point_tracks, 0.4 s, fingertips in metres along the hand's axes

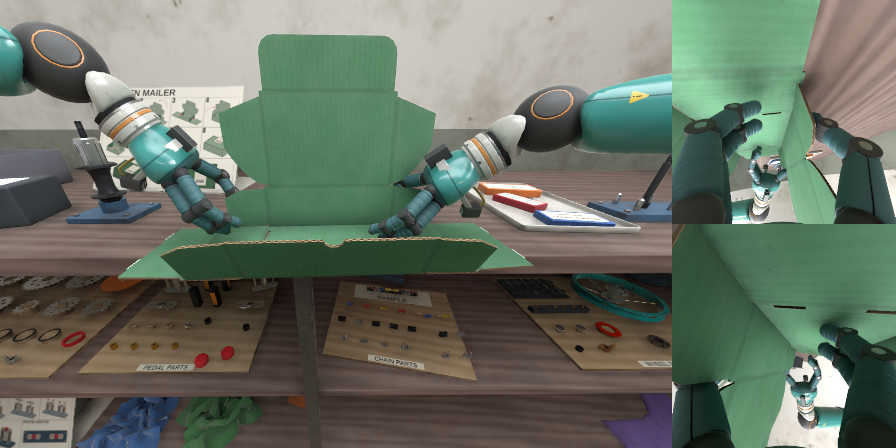R 78 -17 382, -74 45 49, -15 61 -78, 78, tips 0 -48 146, 12 47 147, -12 47 147. L -172 -21 372, 54 65 54, -10 -59 80, 49, tips 0 34 146, 12 -33 146, -12 -32 147. Base. Head 0 25. Camera 183, 0 -91 -42
0: (451.1, 173.7, 0.323)
1: (380.5, 198.3, 0.420)
2: (381.4, 231.5, 0.344)
3 thumb: (0.000, -0.048, 0.146)
4 index: (0.012, 0.047, 0.147)
5 middle: (-0.012, 0.047, 0.147)
10: (162.5, 150.7, 0.307)
11: (236.7, 199.6, 0.400)
12: (225.2, 222.4, 0.344)
13 thumb: (0.000, 0.034, 0.146)
14 index: (0.012, -0.033, 0.146)
15 middle: (-0.012, -0.032, 0.147)
base: (0.000, 0.000, 0.000)
head: (0.001, 0.438)

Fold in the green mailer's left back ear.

0: (449.0, 181.4, 0.326)
1: (379.7, 204.2, 0.423)
2: (380.5, 238.5, 0.349)
3 thumb: (0.000, -0.045, 0.146)
4 index: (0.012, 0.048, 0.148)
5 middle: (-0.012, 0.046, 0.147)
10: (204.9, 157.6, 0.273)
11: (275.1, 205.5, 0.370)
12: (270.9, 233.7, 0.318)
14 index: (0.012, -0.033, 0.147)
15 middle: (-0.012, -0.033, 0.147)
